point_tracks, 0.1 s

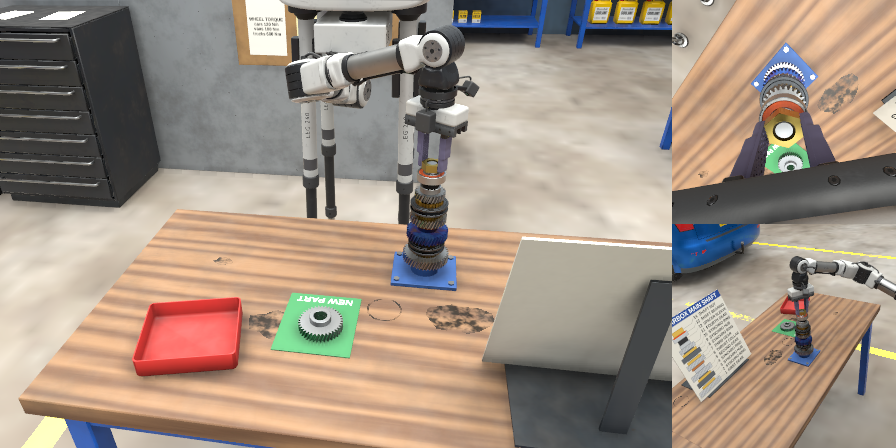R 191 -122 1070, 2 85 52, 73 34 -59, 35. Base. Camera 726, -2 -85 -52
0: (436.1, 102.6, 1.007)
1: (420.2, 157.6, 1.086)
2: (443.5, 165.3, 1.054)
base: (0.000, 0.000, 0.000)

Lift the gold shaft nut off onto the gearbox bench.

0: (436.5, 101.1, 1.006)
1: (419.8, 159.1, 1.073)
2: (443.1, 161.2, 1.064)
